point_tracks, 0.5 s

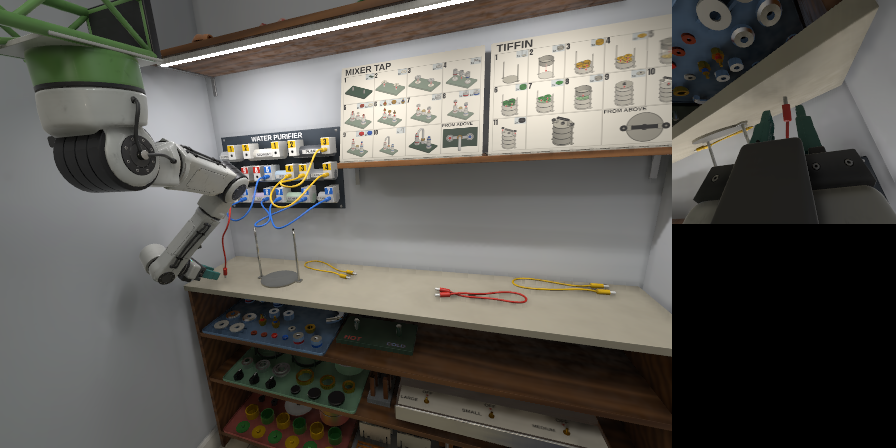R -456 182 1129, 45 33 83, -76 -33 55, 33. Base. Camera 476, -7 -96 -26
0: (183.5, 265.3, 1.029)
1: (215.5, 275.4, 1.114)
2: (207.7, 269.3, 1.143)
base: (0.000, 0.000, 0.000)

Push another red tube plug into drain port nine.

0: (195.3, 263.1, 1.060)
1: (225.4, 272.9, 1.146)
2: (217.6, 266.6, 1.175)
